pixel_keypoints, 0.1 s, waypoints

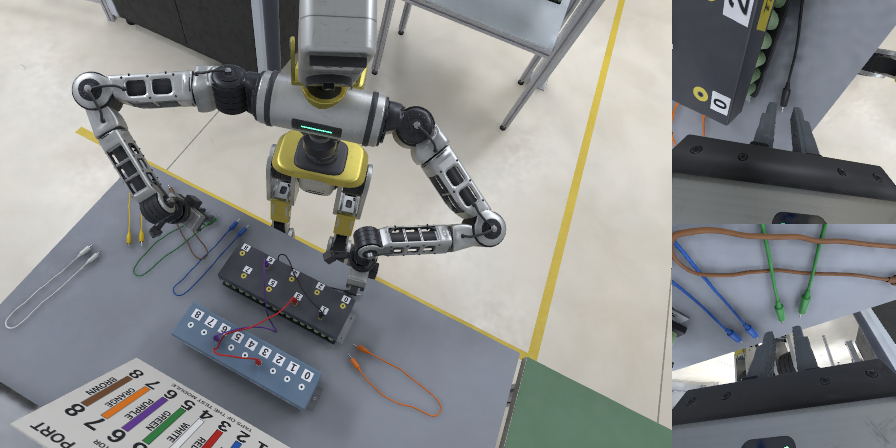R -377 -27 1146, 23 5 97, -78 -59 21, 23. L 53 167 1094, -10 60 80, 24 -76 60, 20. Base. Camera 1102, 9 -45 -89

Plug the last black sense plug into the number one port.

R345479500375491501364478500 L523562523518586520514604520 B500500500
